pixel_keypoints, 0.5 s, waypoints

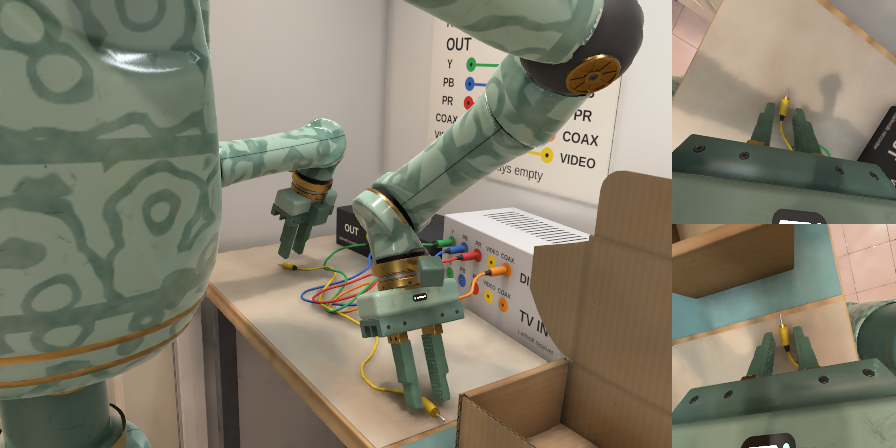R 102 189 665, 18 98 -12, -89 11 -45, 26. L -80 44 1077, -28 84 47, 65 -19 74, 25. Base. Camera 384, 1 -96 -28

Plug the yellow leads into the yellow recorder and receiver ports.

R568603502597756493582763511 L470475511458557502450560520 B500500500
